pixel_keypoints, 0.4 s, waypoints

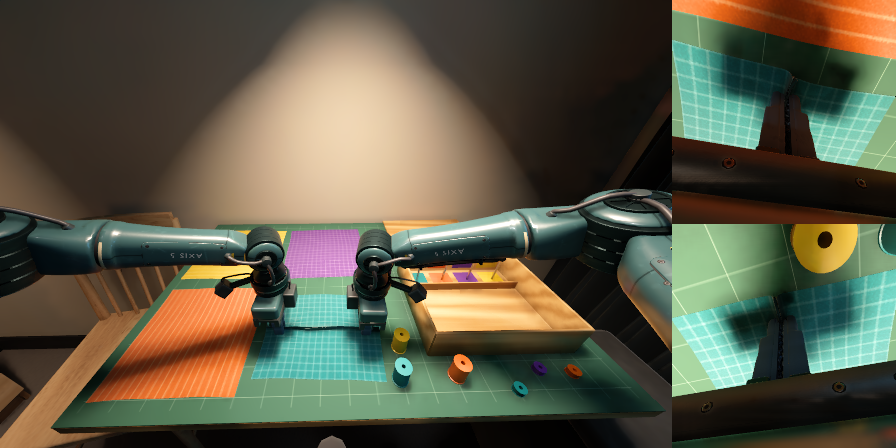R 65 225 488, -1 86 52, -2 52 -86, 2. L -123 224 489, 0 87 49, 1 -49 87, 2. Base. Head -1 31. Camera 1257, 0 -86 -52

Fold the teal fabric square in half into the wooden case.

R535589494529644489529653500 L434587491444641496441658483 B500500500
